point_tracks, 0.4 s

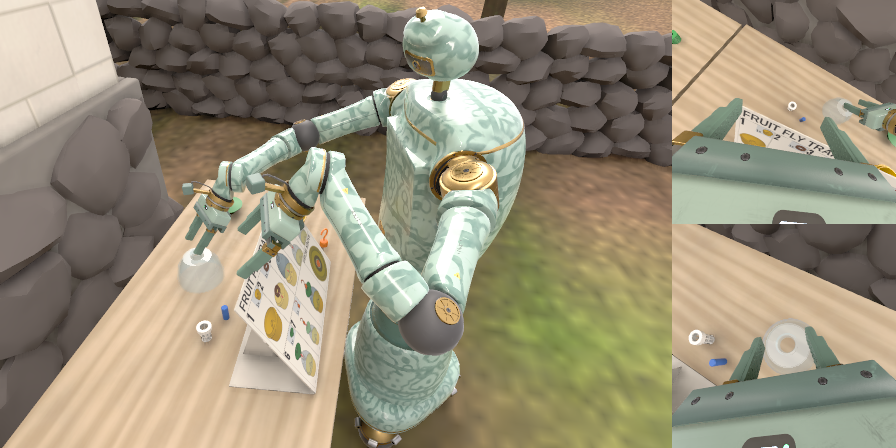R -376 50 1049, -54 82 20, -56 -53 64, 58. L -168 45 729, -70 62 35, -18 -62 76, 110. Base. Camera 1631, 5 -79 -62
0: (215.4, 204.6, 1.026)
1: (198.7, 250.1, 1.025)
2: (188.9, 233.9, 1.074)
10: (287.1, 205.9, 0.687)
11: (244.3, 225.3, 0.778)
12: (244.3, 272.6, 0.679)
base: (0.000, 0.000, 0.000)

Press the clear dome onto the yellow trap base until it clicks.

0: (217.9, 213.4, 1.045)
1: (201.4, 258.2, 1.043)
2: (191.7, 241.9, 1.093)
10: (287.0, 205.9, 0.688)
11: (244.2, 225.3, 0.779)
12: (244.2, 272.6, 0.679)
